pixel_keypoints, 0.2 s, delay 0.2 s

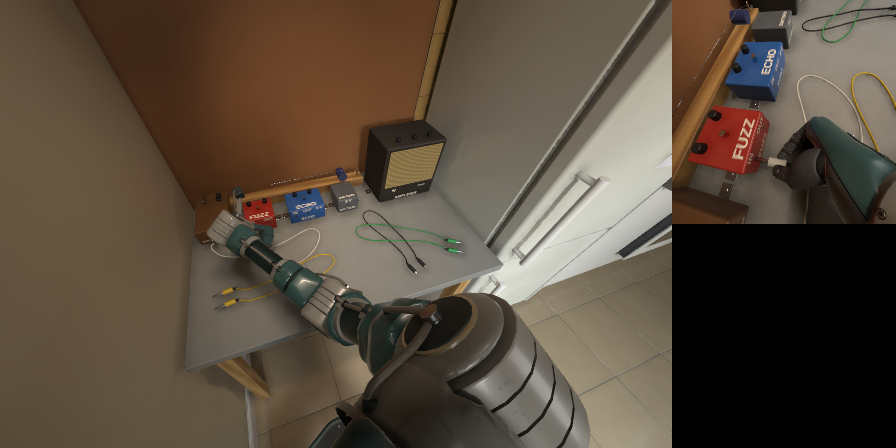R -264 34 838, -48 12 87, 88 12 46, 1, tips 15 35 125, 16 58 126, 6 45 63, -10 43 56, -22 42 51. Base. Head -46 47. Camera 684, 0 -68 -74

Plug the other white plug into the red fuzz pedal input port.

R428506504417512506421512501t503519493i503481493m500500500r500500500l501499501 B500500500
